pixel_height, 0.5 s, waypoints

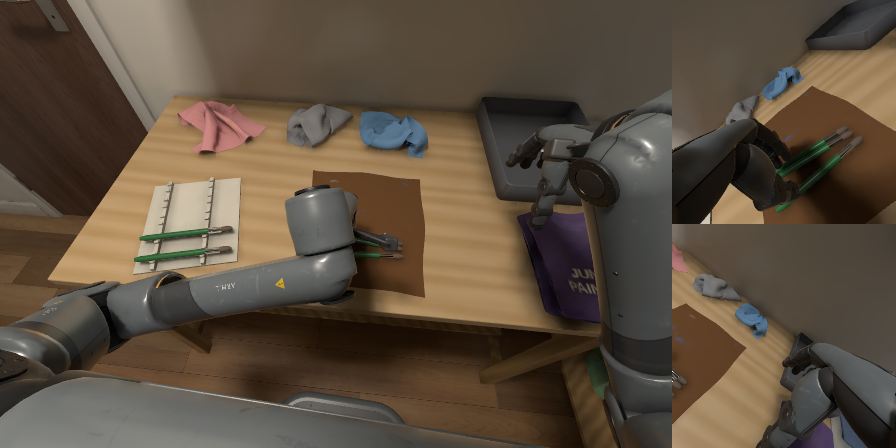R 285 343 304, 0 100 0, 14 0 99, 96, tips 17 -13 122, 29 106 123, 6 107 125, -18 107 121. L 13 487 314, 1 100 0, -15 0 -99, 29, tips 17 -24 124, 26 -70 125, 6 -69 125, -15 -69 121. Base. Head 8 55. Camera 550, 0 82 57, 100 0 0

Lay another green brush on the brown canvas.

R528187208 L243224068500482500499t500500500i500500500m500500500r500500500
